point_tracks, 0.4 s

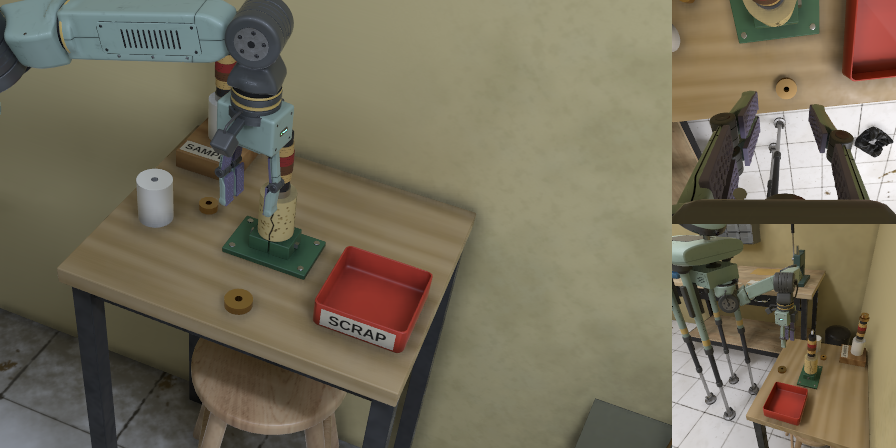R -115 -39 1183, -10 76 64, 88 37 -30, 48. Camera 920, 10 -76 -64
0: (254.0, 119.7, 1.106)
1: (228.8, 184.9, 1.193)
2: (271.7, 203.1, 1.173)

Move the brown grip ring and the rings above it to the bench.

0: (277.1, 47.2, 1.103)
1: (253.0, 115.9, 1.195)
2: (290.5, 137.1, 1.165)
